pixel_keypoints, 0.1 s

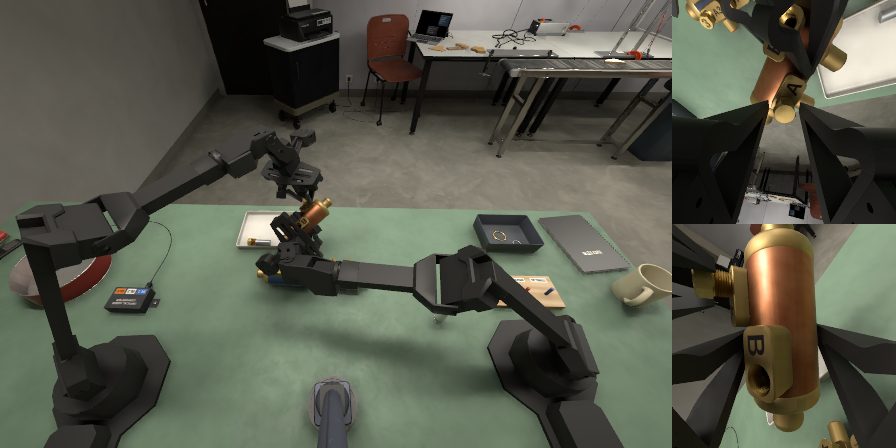R -85 -2 712, 3 -45 89, 59 73 35, 54. L -77 -65 676, 29 49 82, -86 -24 45, 28. Camera 666, 0 -66 -75

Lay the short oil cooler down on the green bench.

R460532500460484502475510498 L448414500465455501474466500
